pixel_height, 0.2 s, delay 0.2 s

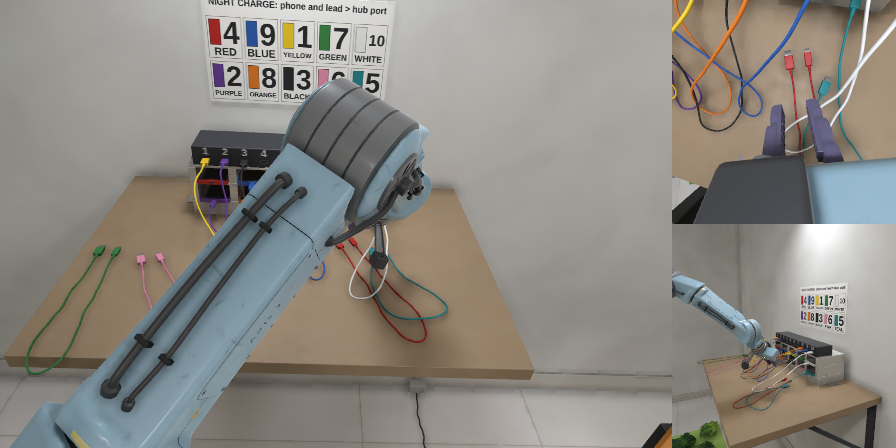R 65 498 727, -26 80 55, 91 0 42, 23. Camera 609, 3 56 83, 100 -5 0

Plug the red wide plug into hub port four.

R343238051500500500500
